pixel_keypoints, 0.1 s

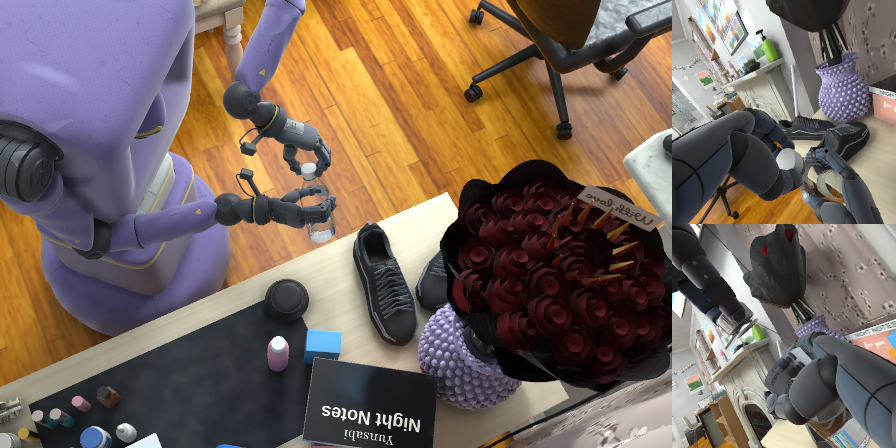R -28 -59 1586, 84 -42 35, 54 58 -61, 34, tips 16 19 105, 26 69 106, 7 69 106. L -52 -111 1505, 14 64 75, -99 8 12, 22, tips 17 -18 105, 26 -56 107, 7 -56 107. Camera 2337, 8 -38 -92

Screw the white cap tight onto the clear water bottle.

R437491499481448497490463502t501523494i500481496m500491499 L463351501467416501479419499t503470489i500520491m500511496
